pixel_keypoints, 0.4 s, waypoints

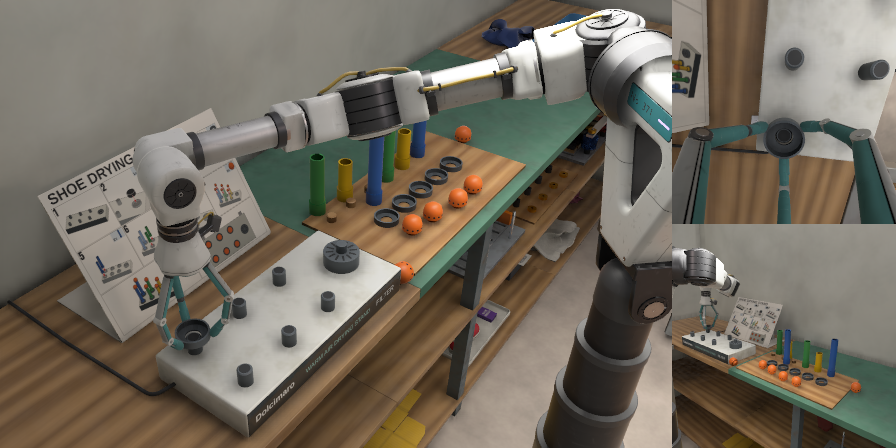R -238 177 1149, -2 81 58, 51 51 -70, 52, tips 0 -31 199, 27 16 200, -30 17 199. Base. Camera 1742, 1 -81 -58

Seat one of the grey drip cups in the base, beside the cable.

R350583507351649502364681511t500510498i486491497m514491496 B500500500
